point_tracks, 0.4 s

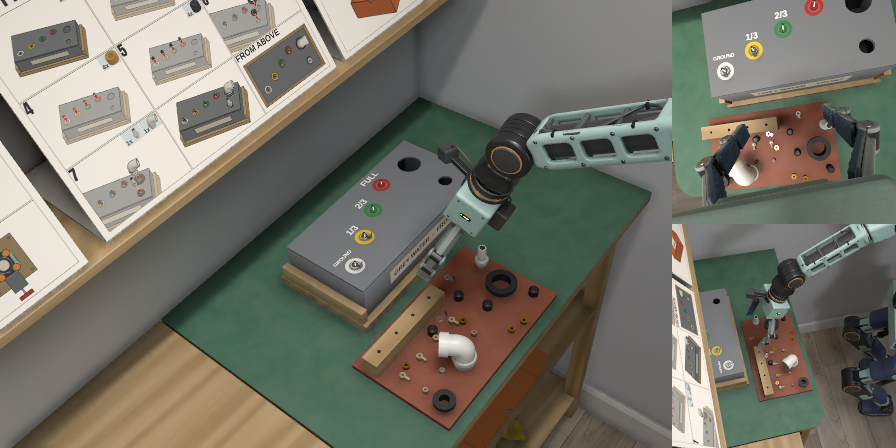R 178 37 1268, -23 50 83, 56 -63 53, 121. Base. Camera 1871, -10 -69 -71
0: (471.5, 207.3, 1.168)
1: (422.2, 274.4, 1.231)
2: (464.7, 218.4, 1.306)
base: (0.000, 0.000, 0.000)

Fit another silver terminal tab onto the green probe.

0: (489.0, 234.1, 1.222)
1: (441.0, 276.4, 1.304)
2: (464.8, 245.7, 1.345)
